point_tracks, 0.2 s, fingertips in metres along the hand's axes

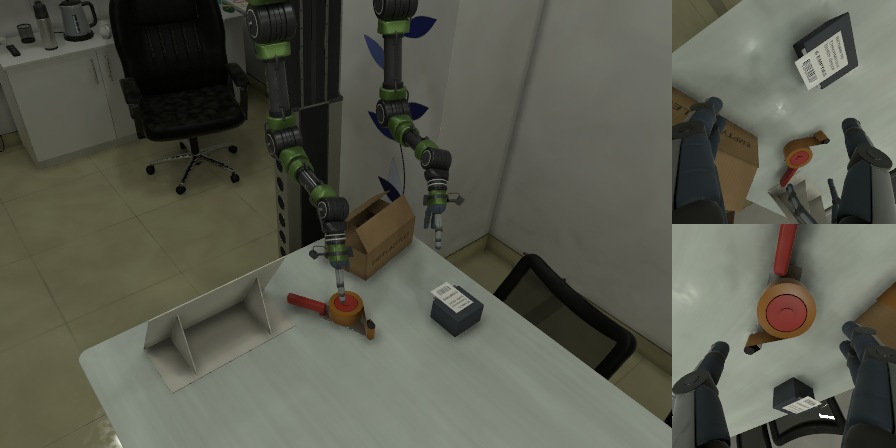R 22 175 1753, 15 78 61, 4 -62 78, 125, tips 0 -72 146, 12 70 147, -12 71 147. L 310 33 1821, -2 91 42, 3 42 -91, 126, tips 0 75 145, 12 -74 146, -12 -74 147. Base. Camera 2131, 2 -78 -62
0: (336.3, 251.0, 1.680)
1: (341.5, 297.7, 1.697)
2: (342.8, 264.3, 1.810)
3 thumb: (0.000, -0.072, 0.146)
4 index: (0.012, 0.070, 0.147)
5 middle: (-0.012, 0.071, 0.147)
10: (436.2, 198.2, 1.771)
11: (437.1, 243.8, 1.755)
12: (428.8, 223.7, 1.887)
13 thumb: (0.000, 0.075, 0.145)
14 index: (0.012, -0.074, 0.146)
15 middle: (-0.012, -0.074, 0.147)
base: (0.000, 0.000, 0.000)

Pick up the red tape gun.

0: (338.1, 264.6, 1.715)
1: (343.6, 310.1, 1.732)
2: (343.9, 276.5, 1.846)
3 thumb: (0.000, -0.071, 0.146)
4 index: (0.012, 0.071, 0.147)
10: (436.1, 198.1, 1.771)
11: (437.0, 243.6, 1.755)
12: (428.7, 223.6, 1.887)
14 index: (0.012, -0.073, 0.147)
